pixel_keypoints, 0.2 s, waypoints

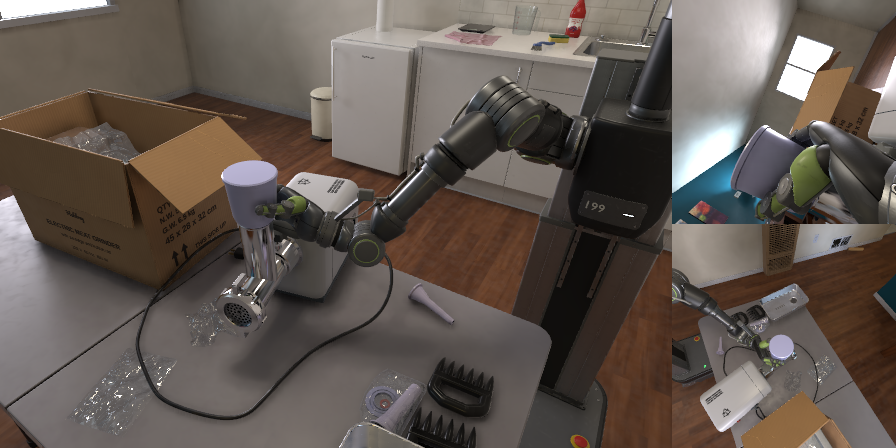R -140 -45 728, -79 -8 -61, -52 -46 72, 76, tips 16 -1 113, 25 93 112, 6 89 115, -12 87 111, -28 87 96. Camera 681, 0 -83 -56

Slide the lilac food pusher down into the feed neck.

R474471498426479495403442501t500497499i500506498m500508500r500508499l499504498
